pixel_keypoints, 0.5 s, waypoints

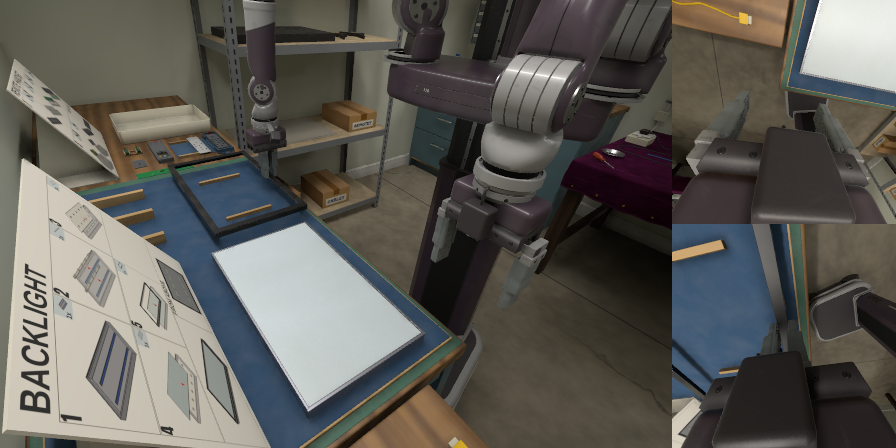R -189 -147 946, -4 82 57, 81 -31 50, 14. L 180 64 442, -4 83 56, -59 -47 66, 94. Base. Camera 1306, 5 -82 -57

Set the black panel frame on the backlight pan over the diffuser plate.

R462382335458454350465451345 L663451499 B500500500
